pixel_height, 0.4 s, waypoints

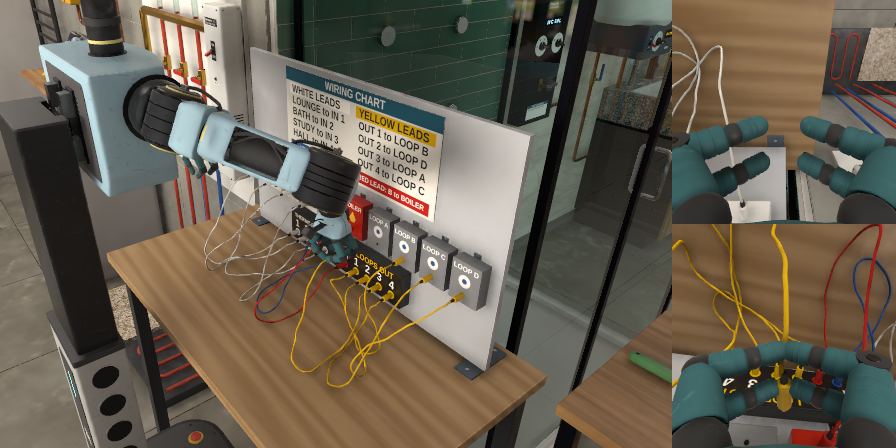R -1 703 1083, 1 100 2, -75 0 66, 0, tips 19 -5 108, 19 6 108, -19 11 107, -19 -11 107. L -398 680 1509, 4 100 2, -62 0 78, 24, tips 19 20 109, 19 -20 109, -19 -20 109, -19 20 109. Base. Camera 884, 0 49 87, 100 -1 0

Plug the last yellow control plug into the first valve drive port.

R357258180499520500501t500512489i500481482m500482485r500518485 L201176204500500500501t500500500i500499500m500500500r500500500 B500500500
